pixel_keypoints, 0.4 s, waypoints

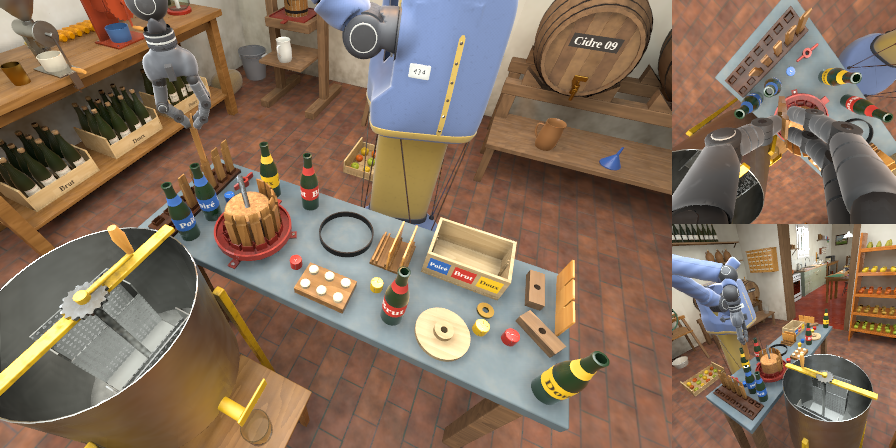R -372 -269 838, -1 65 76, 95 -23 21, 3, tips 0 -13 177, 15 13 178, -15 13 178. Base. Camera 824, 1 -66 -75

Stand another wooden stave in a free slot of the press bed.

R341333419355403426362400427t500509496i500494498m500493497 B500500500
